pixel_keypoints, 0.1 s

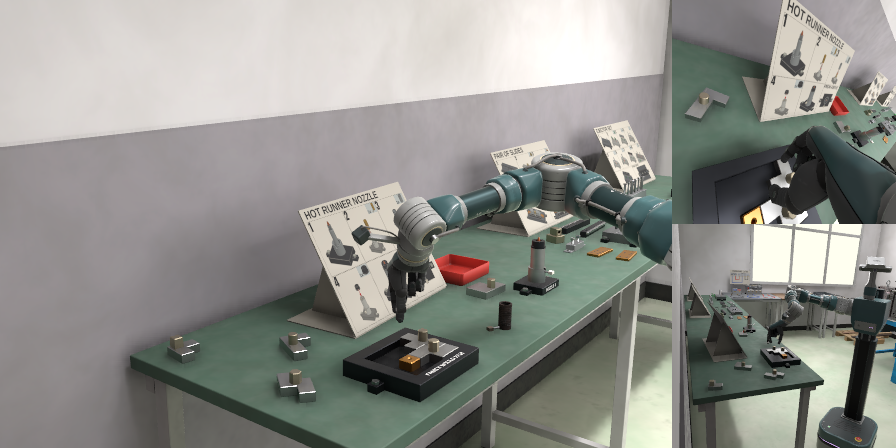R 120 168 1421, -2 98 20, -7 -20 98, 20, tips 15 22 124, 15 71 125, 6 43 73, -10 39 65, -22 40 58. Base. Camera 610, -1 -97 -23

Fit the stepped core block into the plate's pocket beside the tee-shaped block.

R548542488550638487543627490t500500500i499499500m500500500r500501500l500500500 B500500500
